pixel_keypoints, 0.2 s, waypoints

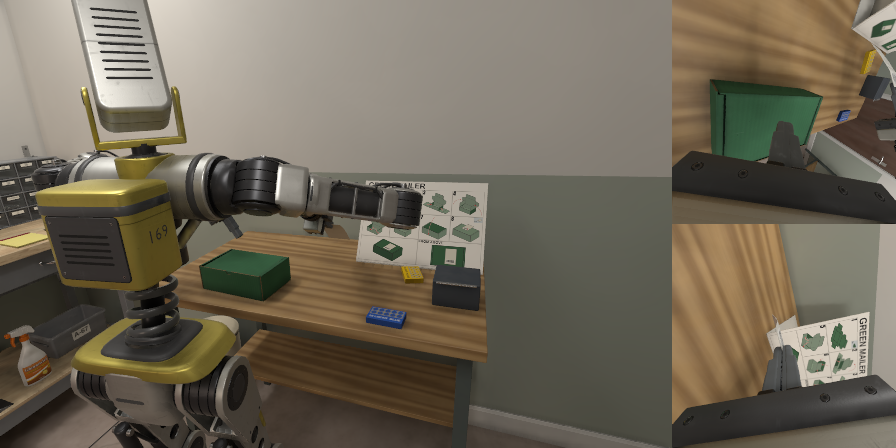R -22 0 1121, 34 31 89, 19 -95 26, 0. L -320 33 1172, 57 82 -1, 70 -49 -53, 0. Base. Camera 519, -5 -95 -30

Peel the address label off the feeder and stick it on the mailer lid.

R459483501475505501477496501 L381469500403511500400516500
